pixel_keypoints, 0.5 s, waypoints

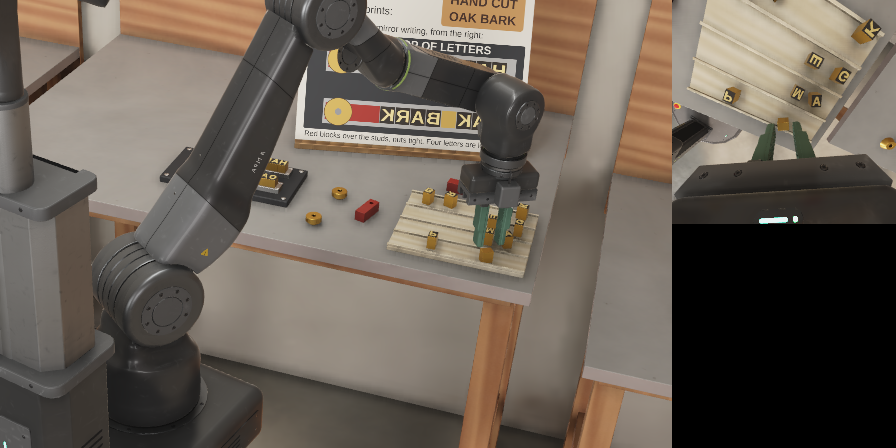R 239 19 1744, -7 85 52, 96 -8 26, 24. Camera 1800, 7 -85 -52

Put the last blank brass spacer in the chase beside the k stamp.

R662415501
